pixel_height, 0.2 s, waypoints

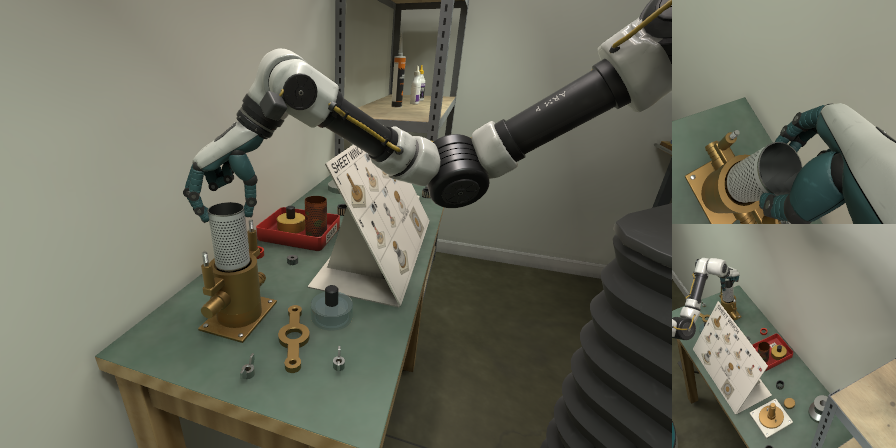R -174 225 545, 0 100 0, -99 0 -16, 48, tips 15 14 124, 24 78 125, 6 77 125, -10 42 56, -22 42 51. Base. Camera 434, 0 41 91, 100 -1 0

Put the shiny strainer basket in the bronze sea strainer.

R227224183500500500485t501518497i499491499m500491498r500500501l501499501 B500500500
